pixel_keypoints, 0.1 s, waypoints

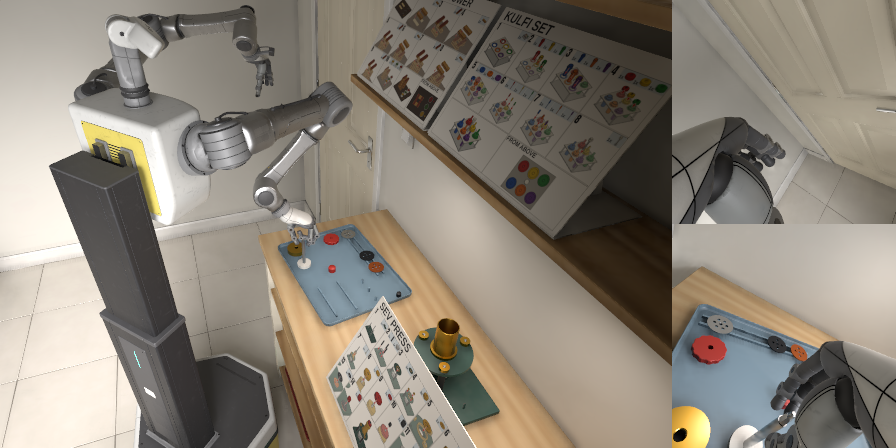R -113 57 1566, -1 80 60, 100 -1 3, 22, tips 15 31 134, 26 70 136, 7 70 135, -11 43 71. L -262 -499 1690, -1 81 59, -16 58 -80, 104, tips 9 10 133, 25 -112 135, 6 -113 135, -11 -113 131. Base. Camera 1083, 1 -81 -59

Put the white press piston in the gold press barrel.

R465479500459523499474523500t500500500i499500499m500500500r500500499 L425246500423305500433287500 B500499500
